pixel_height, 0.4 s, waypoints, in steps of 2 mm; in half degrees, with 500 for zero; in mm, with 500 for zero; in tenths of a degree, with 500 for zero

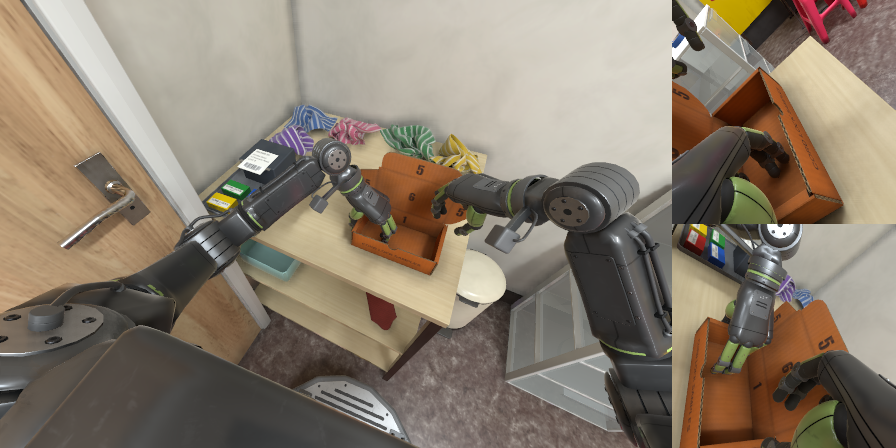R 224 392 323, 3 98 18, -55 -14 83, 34, tips 15 22 125, 24 71 125, 6 71 125, -9 40 66, -22 39 60. L 81 516 389, 0 100 9, -91 -3 40, 60, tips 15 -11 125, 24 -90 125, 6 -82 125, -10 -41 62, -21 -40 56. Base. Camera 1335, 0 78 63, 100 0 0

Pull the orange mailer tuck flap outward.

R452198494496534508501t500500500i500500500m500500500r500500500l500500500 L366233405501500504497t500500499i500506500m500499500r500500502l500500501 B500500500
